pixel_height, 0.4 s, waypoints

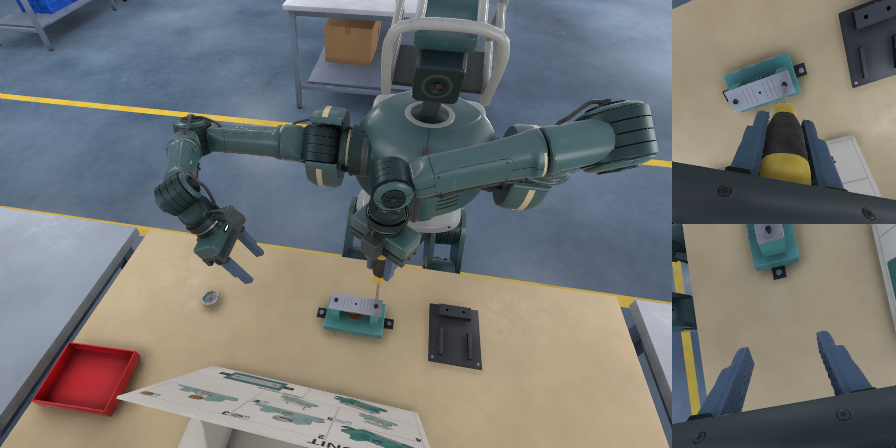R -178 642 474, 49 86 -10, -18 -1 -98, 60. L 79 581 420, 1 100 1, 73 0 -68, 29. Base. Camera 790, 0 74 67, 100 1 0

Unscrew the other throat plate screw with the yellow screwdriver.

R251263148 L380267207499387500471
